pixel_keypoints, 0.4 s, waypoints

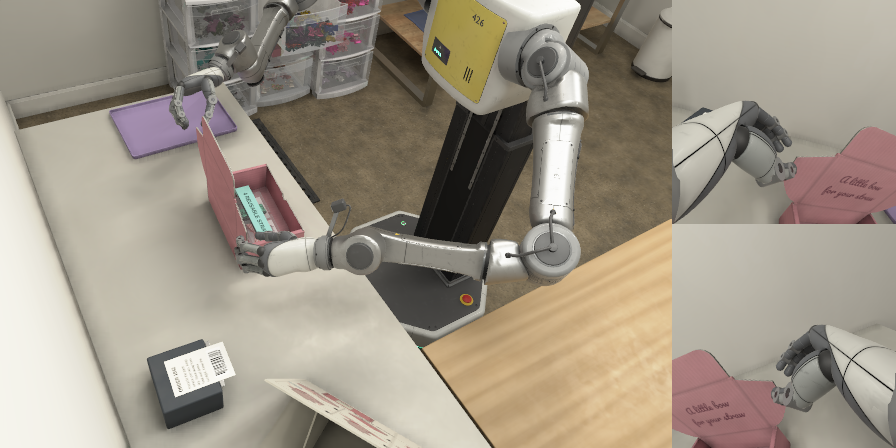R -332 -242 1361, 6 97 -21, -96 0 -29, 26, tips 15 29 134, 25 72 135, 7 71 135, -11 72 131. L -167 31 1148, -66 -22 72, 74 -37 56, 25, tips 15 -30 134, 25 -71 135, 7 -71 135, -11 -73 132. Base. Camera 1095, 11 -65 -75

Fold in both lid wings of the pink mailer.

R361294496370365495353363497t500500500i500500500m500500500 L444537524419508523398522521t500500500i500500500m500501500r500500500 B500500500
